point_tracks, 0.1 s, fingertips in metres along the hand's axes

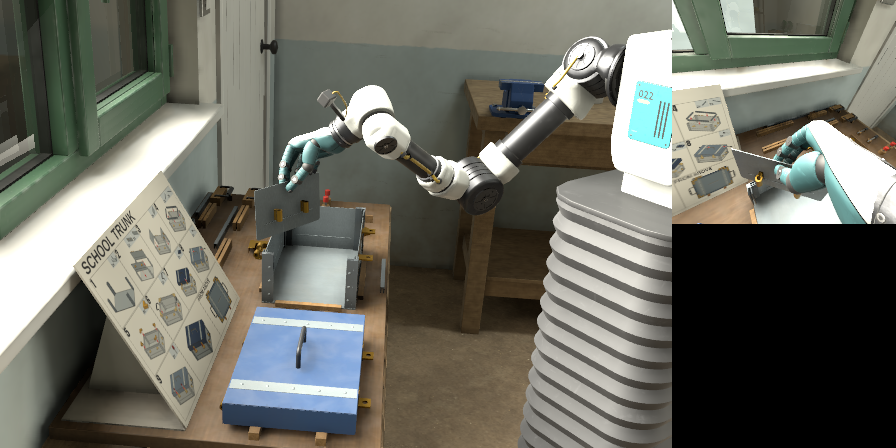R -93 -76 1516, -43 90 0, -67 -31 68, 0, tips 15 40 123, 23 52 125, 6 53 125, -10 38 59, -21 38 54. Base. Camera 765, 4 -92 -38
0: (313.6, 128.8, 1.516)
1: (290.7, 185.4, 1.509)
2: (284.3, 182.6, 1.522)
3 thumb: (0.015, 0.040, 0.123)
4 index: (0.023, 0.052, 0.125)
5 middle: (0.006, 0.053, 0.125)
6 ring: (-0.010, 0.038, 0.059)
7 little: (-0.021, 0.038, 0.054)
base: (0.000, 0.000, 0.000)

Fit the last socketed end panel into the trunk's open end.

0: (313.6, 128.8, 1.516)
1: (290.5, 185.4, 1.509)
2: (284.2, 182.6, 1.523)
3 thumb: (0.017, 0.056, 0.117)
4 index: (0.022, 0.044, 0.122)
5 middle: (0.006, 0.046, 0.121)
7 little: (-0.020, 0.038, 0.055)
